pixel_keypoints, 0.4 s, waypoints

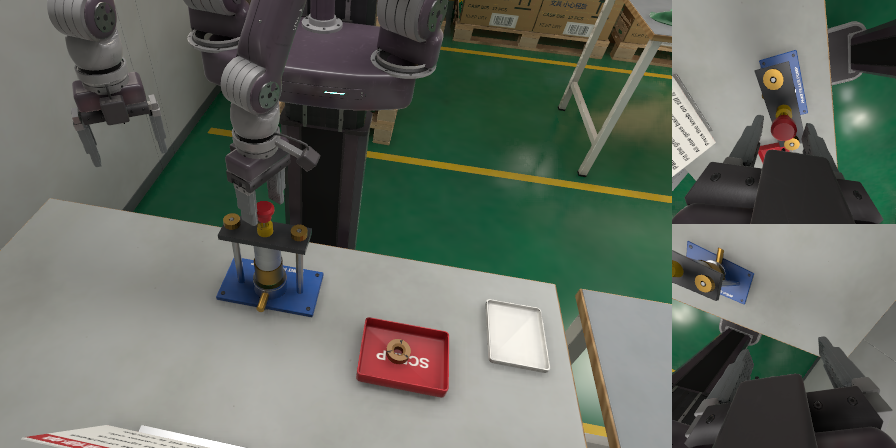R -346 -125 764, -5 70 72, -91 27 -32, 94. L -124 -31 776, -5 70 71, 58 -56 59, 56. Base. Camera 1596, 5 -70 -71

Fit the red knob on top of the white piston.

R272290500329377500258399500 L457346457473423463444458461
